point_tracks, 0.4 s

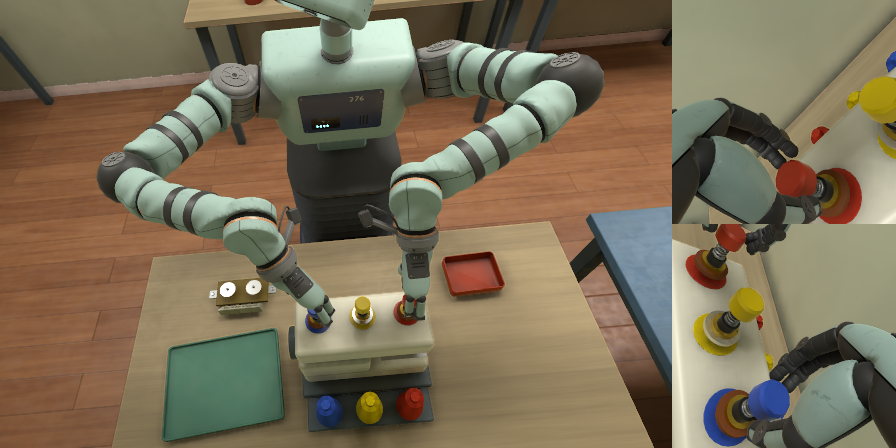R -39 147 672, 4 54 84, 72 57 -41, 33, tips 12 16 104, 20 62 105, 6 63 105. L 128 130 670, 6 54 84, -9 -83 55, 34, tips 13 -16 104, 20 -63 106, 5 -62 105. Base. Camera 903, -6 -55 -83
0: (305.4, 277.9, 0.571)
1: (302.5, 296.9, 0.683)
2: (323.5, 316.9, 0.661)
3: (0.012, 0.016, 0.104)
4: (0.020, 0.062, 0.105)
5: (0.006, 0.063, 0.105)
10: (415.4, 266.8, 0.569)
11: (404.7, 283.3, 0.685)
12: (410.8, 312.0, 0.655)
13: (0.013, -0.016, 0.104)
14: (0.020, -0.063, 0.106)
15: (0.005, -0.062, 0.105)
base: (0.000, 0.000, 0.000)

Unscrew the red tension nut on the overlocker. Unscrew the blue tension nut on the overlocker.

0: (305.8, 277.6, 0.571)
1: (315.9, 292.3, 0.686)
2: (312.0, 321.5, 0.657)
3: (0.013, 0.016, 0.104)
4: (0.020, 0.063, 0.105)
5: (0.006, 0.062, 0.105)
10: (418.1, 266.9, 0.569)
11: (419.4, 287.5, 0.679)
12: (399.4, 308.1, 0.660)
14: (0.019, -0.063, 0.105)
15: (0.005, -0.063, 0.105)
